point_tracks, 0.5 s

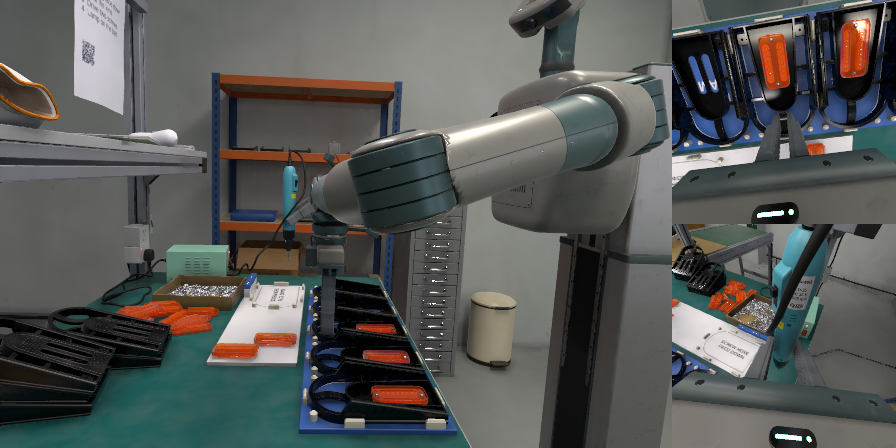R -134 -13 1198, -78 58 -23, -37 -13 92, 36. L -18 200 821, -3 99 14, 5 14 -99, 13. Base. Camera 328, 4 -99 -13
0: (321.2, 194.6, 1.226)
1: (290.9, 219.7, 1.172)
2: (285.6, 217.4, 1.224)
10: (328.0, 265.2, 0.804)
11: (326.3, 328.3, 0.804)
12: (325.8, 322.0, 0.837)
base: (0.000, 0.000, 0.000)

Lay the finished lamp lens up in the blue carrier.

0: (321.5, 194.3, 1.226)
1: (290.6, 219.0, 1.177)
2: (286.2, 217.1, 1.219)
10: (328.2, 264.6, 0.804)
11: (326.7, 329.6, 0.795)
12: (325.9, 319.8, 0.846)
